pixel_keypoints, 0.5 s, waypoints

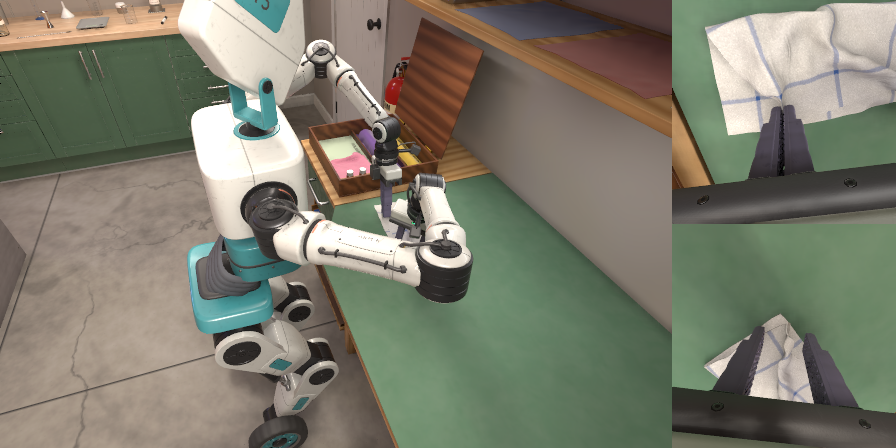R 195 74 1110, -5 60 80, -89 -39 24, 46. L 154 -36 1238, 6 85 52, 24 49 -84, 3. Base. Camera 812, -1 -75 -66

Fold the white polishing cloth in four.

R580496478583543481559530478 L549430500549483506548480499 B500500500
